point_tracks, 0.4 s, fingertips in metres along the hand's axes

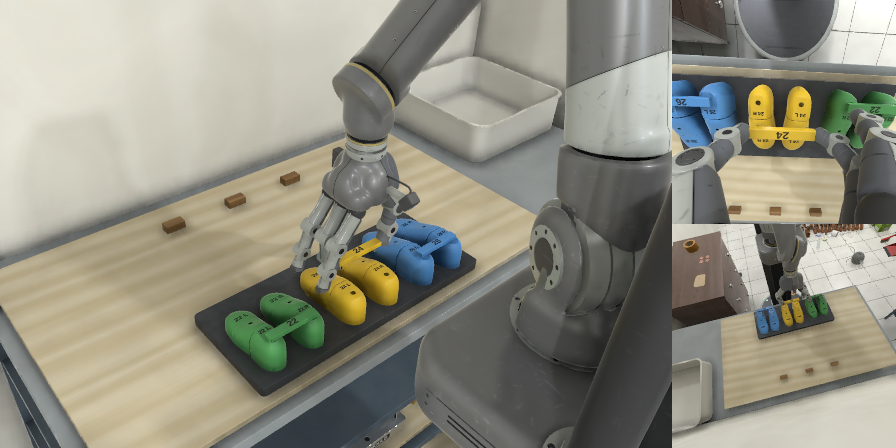R 34 37 1041, -5 80 59, -76 35 -54, 84, tips 0 -57 176, 30 94 176, 0 50 178, -30 96 176. Base. Camera 781, 3 -81 -59
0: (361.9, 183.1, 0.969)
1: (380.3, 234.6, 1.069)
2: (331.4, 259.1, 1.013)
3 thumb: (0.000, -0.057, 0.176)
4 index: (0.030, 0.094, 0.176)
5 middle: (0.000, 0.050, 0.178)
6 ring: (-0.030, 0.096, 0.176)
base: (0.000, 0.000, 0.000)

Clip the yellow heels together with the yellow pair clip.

0: (376.9, 204.6, 0.975)
1: (391.0, 255.9, 1.070)
2: (350.0, 277.6, 1.022)
3 thumb: (0.000, -0.037, 0.174)
5 middle: (0.000, 0.022, 0.173)
6 ring: (-0.030, 0.095, 0.177)
base: (0.000, 0.000, 0.001)
